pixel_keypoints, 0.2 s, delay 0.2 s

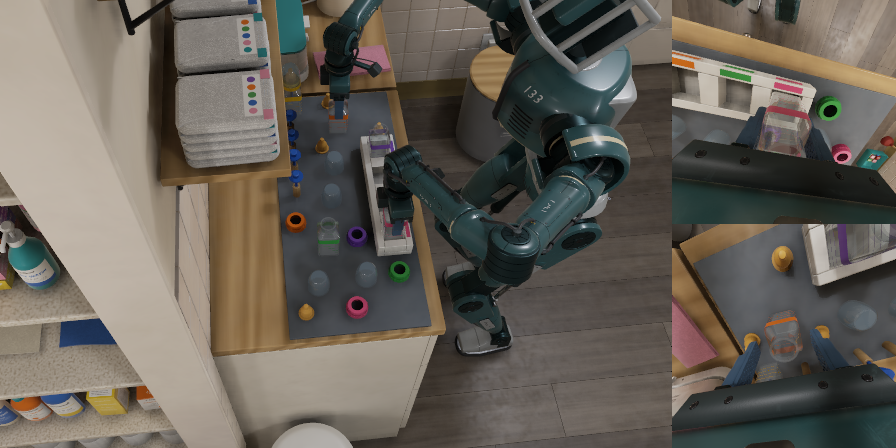R 7 -300 1715, -1 52 85, 1 85 -52, 70. L 131 -9 1548, -1 52 85, 11 85 -52, 48. Base. Camera 2290, 1 -52 -85

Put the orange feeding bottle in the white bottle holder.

R502286523501322517502349526 L561457515559518516554485512 B500500500
